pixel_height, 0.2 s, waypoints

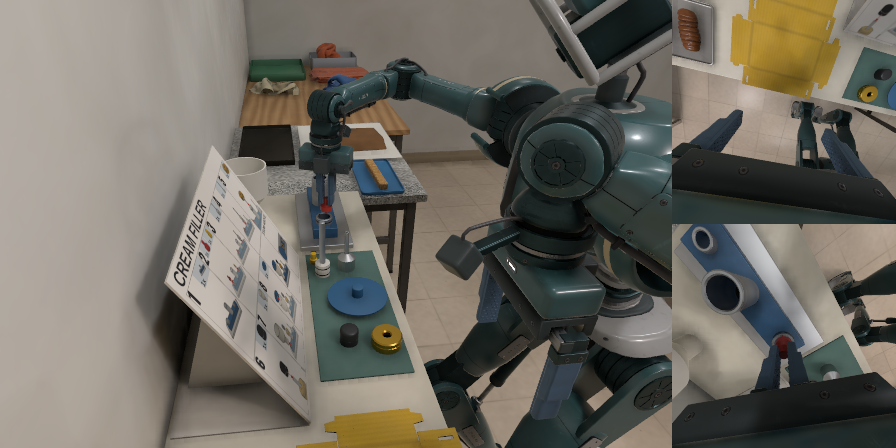R -22 468 922, 0 100 0, 97 0 -25, 12. L 172 331 320, 0 100 0, -12 -1 99, 110. Base. Camera 567, 0 50 86, 100 0 0

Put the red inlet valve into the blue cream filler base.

R323202089500500500488 L512352236 B500500500
